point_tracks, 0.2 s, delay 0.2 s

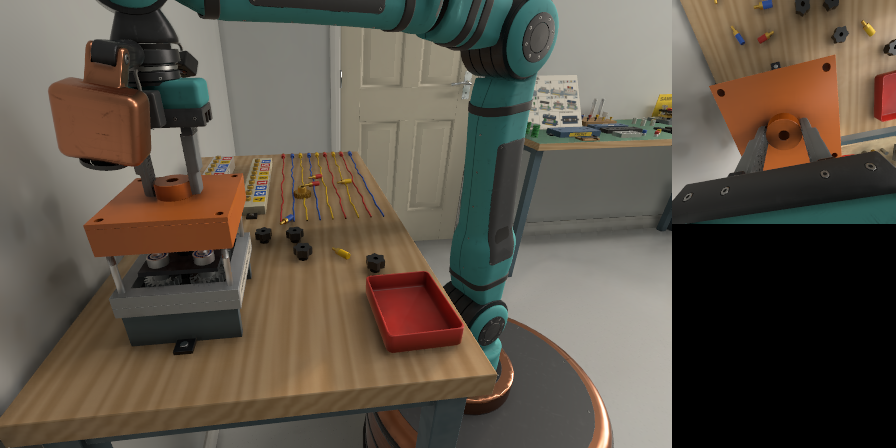R -202 -50 451, 1 89 45, 99 -6 10, 44. Camera 349, -1 -89 -45
0: (149.1, 79.9, 0.397)
1: (145.6, 184.5, 0.448)
2: (198.8, 181.8, 0.454)

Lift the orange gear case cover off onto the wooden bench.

0: (205.7, 32.2, 0.377)
1: (199.3, 147.1, 0.428)
2: (245.6, 145.4, 0.434)
